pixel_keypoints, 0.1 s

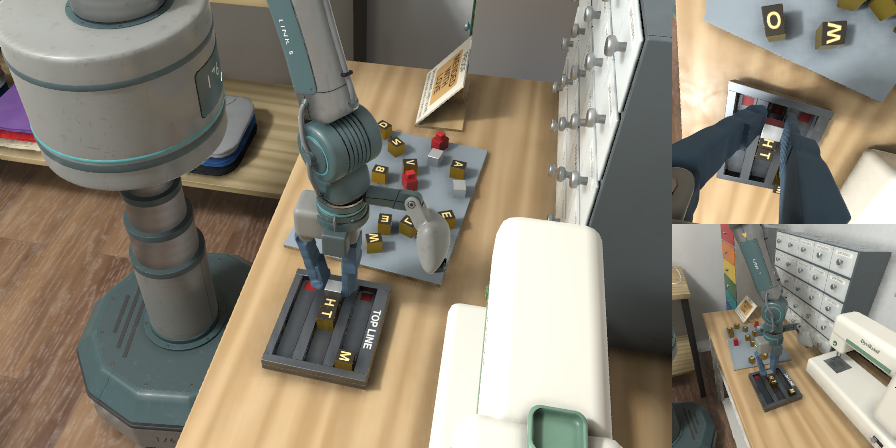R 12 83 1027, 3 72 70, 97 15 -20, 23. Camera 1581, -2 -71 -70

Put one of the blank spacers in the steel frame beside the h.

R505500502501588500514592504
